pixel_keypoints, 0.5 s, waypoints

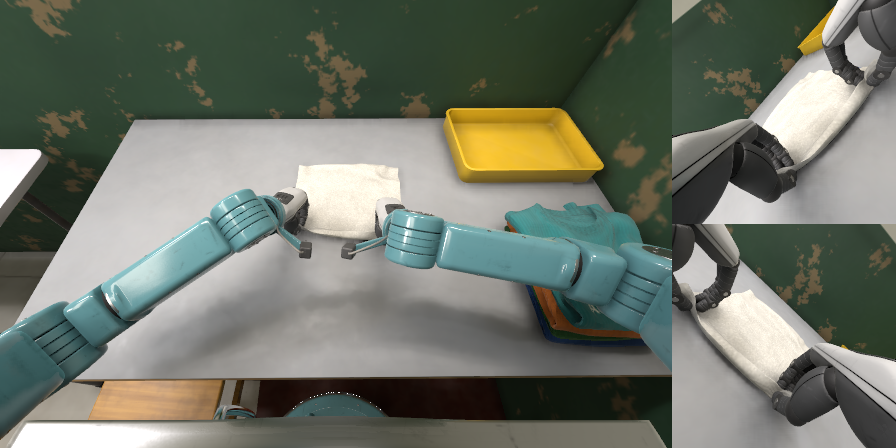R 95 24 610, 1 50 87, 6 -87 50, 3, tips 17 43 120, 21 58 122, 4 63 123. L -81 4 623, 2 48 88, -26 85 -46, 6, tips 16 -40 121, 21 -58 123, 4 -64 124. Base. Head 0 56. Camera 532, 0 -56 -83

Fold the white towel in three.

R552467510544520511544510506t499500501i500498501m500498500 L453451510460505511463493506t500497500i500503500m500505500 B500500500 E500500
